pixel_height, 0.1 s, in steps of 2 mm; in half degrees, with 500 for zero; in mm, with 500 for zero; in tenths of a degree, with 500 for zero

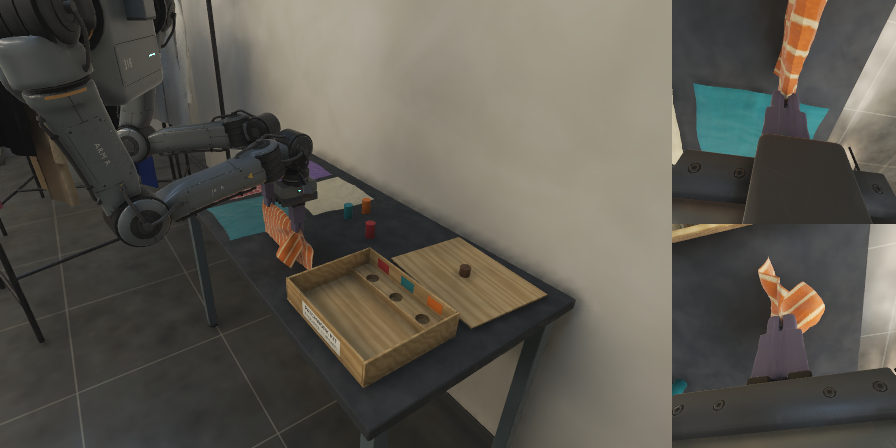R -95 505 904, 0 100 0, -84 0 -55, 2. L -186 505 1047, 0 100 0, -83 0 -55, 2. Base. Camera 1402, 0 48 88, 100 -1 0

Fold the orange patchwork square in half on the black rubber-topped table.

R300224447500500500499 L273199448500500500498 B500500500
